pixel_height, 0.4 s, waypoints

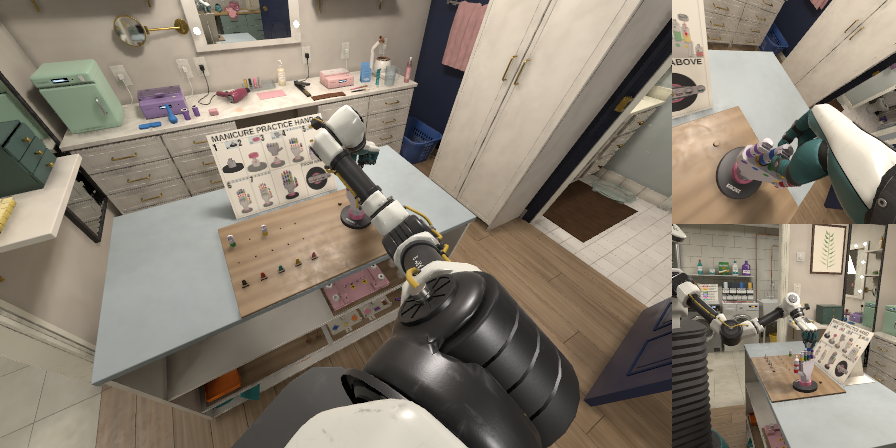R 76 464 670, 2 100 1, 55 -2 84, 4, tips 16 33 123, 16 59 125, 7 45 63, -11 43 55, -22 42 50. Base. Head -48 46. Camera 678, 1 73 69, 100 -1 0

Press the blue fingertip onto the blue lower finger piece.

R357169217499500500496t503526489i505474488m500500500r500500500l501500500 B500500500 E501500
